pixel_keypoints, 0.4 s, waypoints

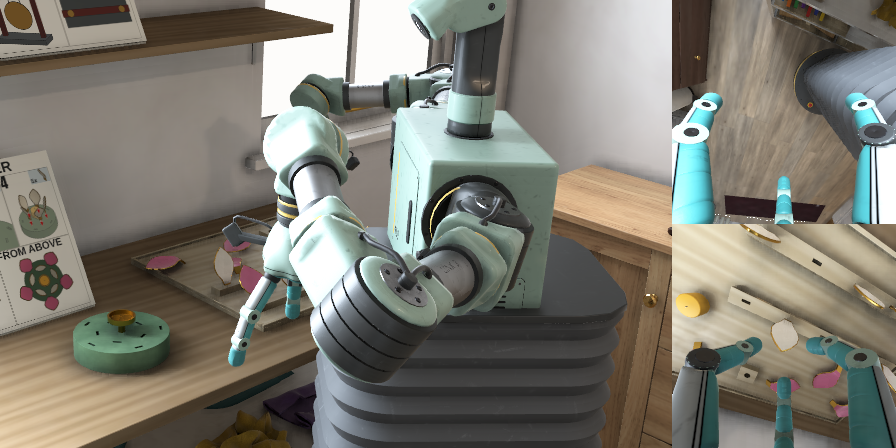R -59 -29 2180, -6 94 35, -75 19 -64, 57, tips 0 -37 147, 32 19 146, -31 18 146. L -46 136 1258, -6 93 35, -10 -36 93, 142, tips 0 82 147, 71 -41 147, -71 -41 147. Base. Camera 862, 6 -93 -35

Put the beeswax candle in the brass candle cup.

R511396554521469553492480553t500500500i500499500m500500500 L465530500456626500465719500 B500500500
